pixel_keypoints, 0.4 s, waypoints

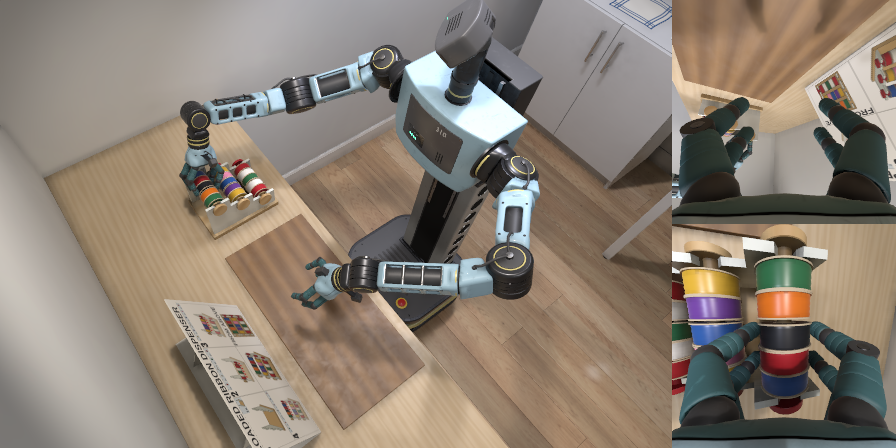R -393 -114 1445, -5 81 58, -77 34 -54, 48, tips 19 -31 130, 19 33 131, -19 33 131, -19 -32 131. L -72 157 1249, -62 19 76, -38 78 -49, 72, tips 19 44 131, 19 -44 131, -19 -44 131, -19 44 131. Base. Camera 1333, 4 -52 -86

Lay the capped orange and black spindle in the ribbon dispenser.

R364389501376439498361447504t500520495i500468489m500467488r500533488 L500582500465610502477569499t500500500i500500500m500500501r500500501 B500500500
